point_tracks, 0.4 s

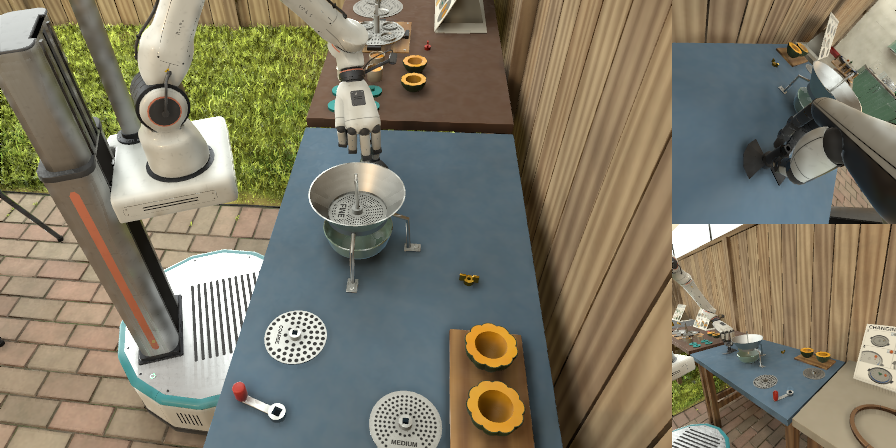R 83 -181 1391, 6 71 70, 13 69 -71, 13, tips 21 49 176, 34 84 178, 8 82 178, -14 57 88, -30 57 79. Base. Camera 923, -6 -71 -70
0: (365.7, 115.1, 1.307)
1: (365.3, 150.4, 1.403)
2: (367.5, 157.9, 1.379)
3: (0.021, 0.049, 0.176)
4: (0.034, 0.084, 0.178)
5: (0.008, 0.082, 0.178)
6: (-0.014, 0.057, 0.088)
7: (-0.030, 0.057, 0.079)
base: (0.000, 0.000, 0.000)

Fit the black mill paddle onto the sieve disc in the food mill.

0: (366.0, 113.2, 1.303)
1: (366.0, 150.2, 1.394)
2: (367.3, 154.7, 1.380)
3: (0.023, 0.065, 0.171)
4: (0.032, 0.074, 0.175)
5: (0.008, 0.075, 0.175)
6: (-0.014, 0.058, 0.082)
7: (-0.030, 0.058, 0.075)
